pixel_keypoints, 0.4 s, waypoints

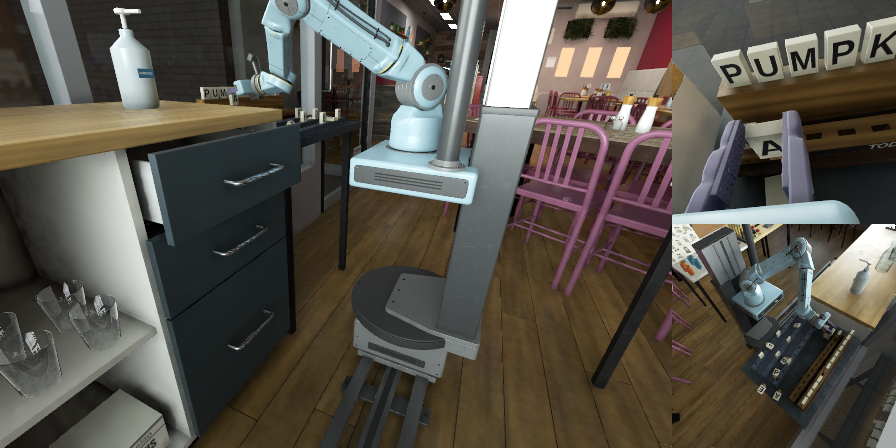R -353 -476 1132, -89 2 45, 41 -39 83, 31. Base. Camera 982, 3 -91 -42

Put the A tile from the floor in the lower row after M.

R421299518392309522399309514 B500500500
